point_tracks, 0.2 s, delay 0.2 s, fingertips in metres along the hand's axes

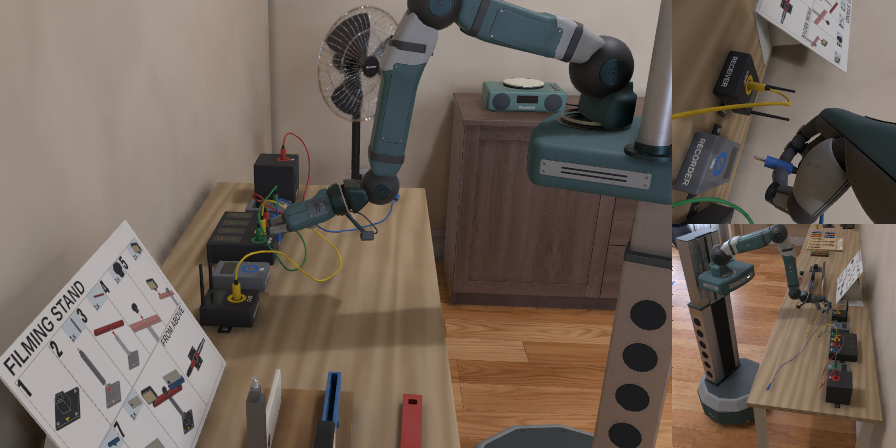R -126 15 1475, -70 30 65, -65 12 -75, 1, tips 18 34 106, 19 56 107, 7 45 63. Base. Camera 698, 1 -93 -38
0: (312.7, 212.0, 1.397)
1: (276.2, 230.0, 1.483)
2: (268.8, 231.3, 1.467)
3 thumb: (0.018, 0.034, 0.106)
4 index: (0.019, 0.056, 0.107)
5 middle: (0.007, 0.045, 0.063)
base: (0.000, 0.000, 0.000)

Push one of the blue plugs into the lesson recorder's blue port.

0: (293.6, 226.6, 1.419)
1: (255.3, 231.8, 1.505)
2: (248.6, 234.7, 1.490)
3 thumb: (0.019, 0.044, 0.101)
4 index: (0.020, 0.048, 0.103)
